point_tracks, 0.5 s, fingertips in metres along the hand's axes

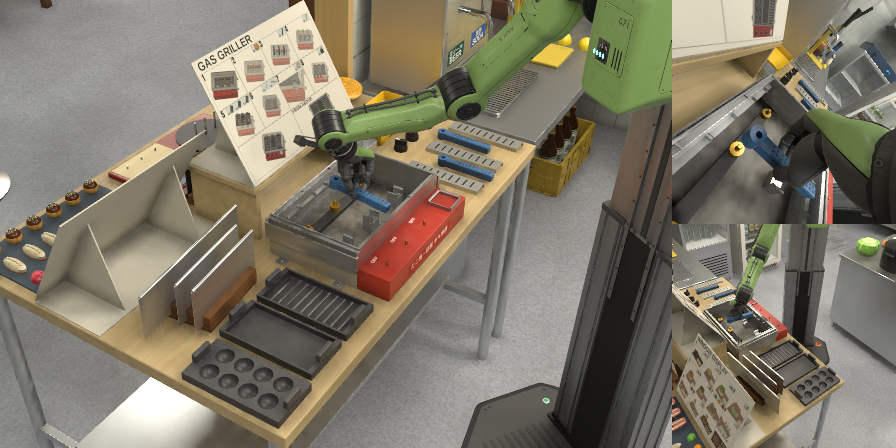R 47 -79 1897, 11 87 49, 50 -47 73, 17, tips 15 31 124, 23 63 125, 5 63 125, -10 43 56. Base. Camera 2008, 0 -80 -60
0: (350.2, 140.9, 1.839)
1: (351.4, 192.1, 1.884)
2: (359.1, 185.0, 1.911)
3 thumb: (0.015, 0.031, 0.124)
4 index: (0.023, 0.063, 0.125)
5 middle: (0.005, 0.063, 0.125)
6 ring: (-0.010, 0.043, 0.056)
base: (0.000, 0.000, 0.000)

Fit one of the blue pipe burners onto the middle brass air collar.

0: (349.7, 142.3, 1.841)
1: (353.0, 192.1, 1.891)
2: (357.7, 187.8, 1.907)
3 thumb: (0.017, 0.050, 0.118)
4 index: (0.022, 0.051, 0.121)
5 middle: (0.006, 0.054, 0.121)
